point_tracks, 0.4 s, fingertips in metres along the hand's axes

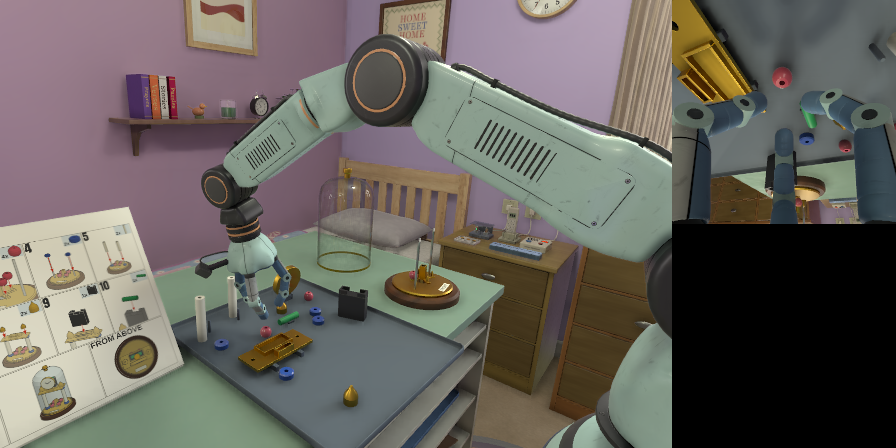R -138 159 804, 18 92 36, 2 -37 93, 34, tips 0 -25 146, 22 13 146, -22 13 146. Base. Camera 1298, 3 -96 -27
0: (248.8, 249.3, 0.761)
1: (262.0, 312.0, 0.779)
2: (267.0, 296.7, 0.830)
3 thumb: (0.000, -0.025, 0.146)
4 index: (0.022, 0.013, 0.146)
5 middle: (-0.022, 0.013, 0.146)
base: (0.000, 0.000, 0.000)

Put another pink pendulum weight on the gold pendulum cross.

0: (241.9, 260.1, 0.756)
1: (254.8, 322.6, 0.776)
2: (261.4, 306.1, 0.826)
